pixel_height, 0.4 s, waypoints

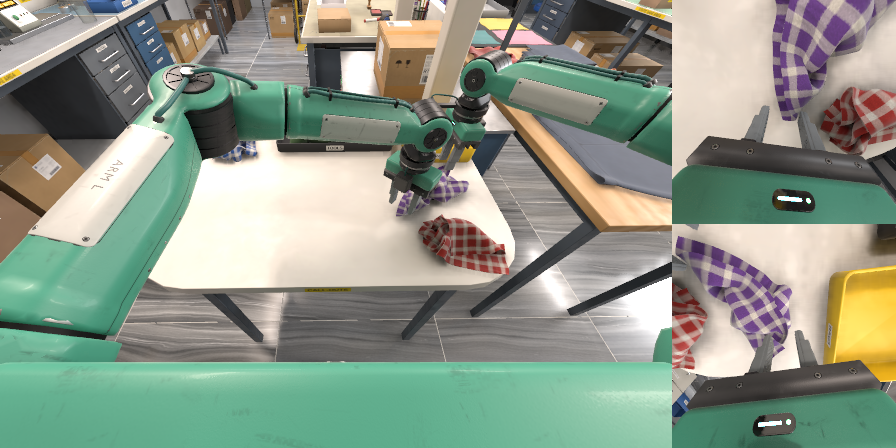R 294 413 532, -1 100 0, -9 0 100, 32. L 164 453 414, 0 100 1, 74 0 -67, 43. Base. Head 0 52. Camera 488, 0 79 61, 100 0 0

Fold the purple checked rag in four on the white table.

R444166054500500500500 L400209012500500500500
